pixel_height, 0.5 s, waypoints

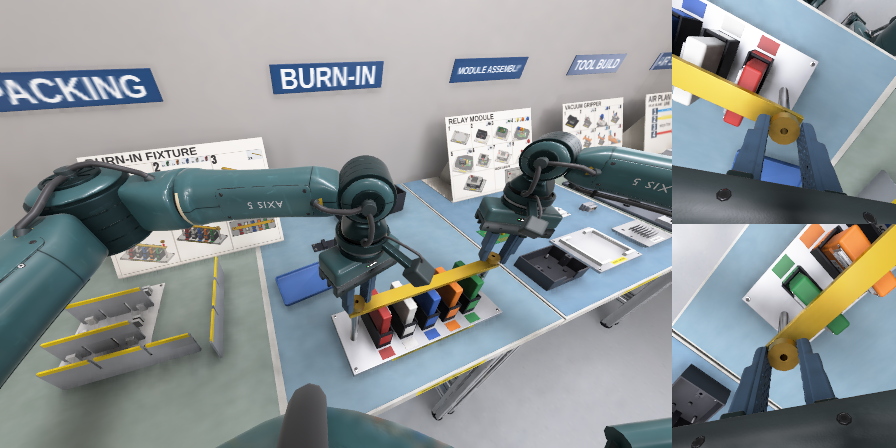R 320 347 341, 0 100 -1, -98 0 21, 25. L 35 344 234, 0 100 -1, -83 0 -56, 27. Base. Camera 484, 0 62 79, 100 0 0

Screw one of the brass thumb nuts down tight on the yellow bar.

R492254137500635499485 L356299138502634498485 B500500500
